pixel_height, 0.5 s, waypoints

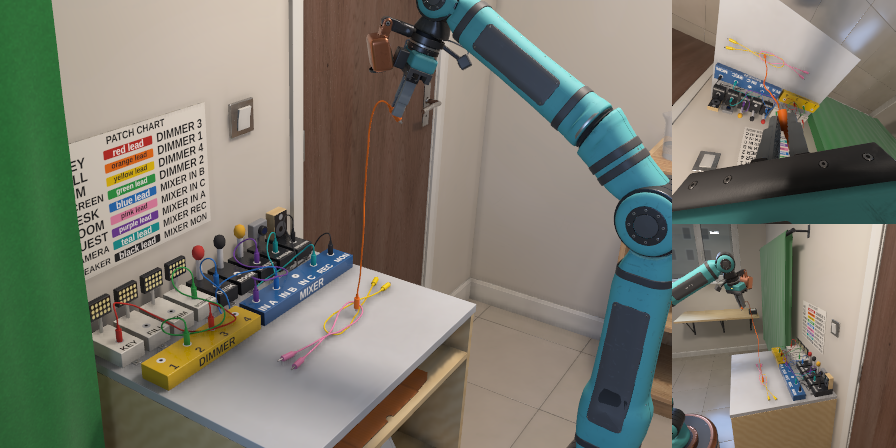R 129 439 1520, -34 94 -3, 9 0 -100, 12. Camera 949, 1 41 91, 100 -2 0

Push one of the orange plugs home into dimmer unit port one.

R398075576499525508488
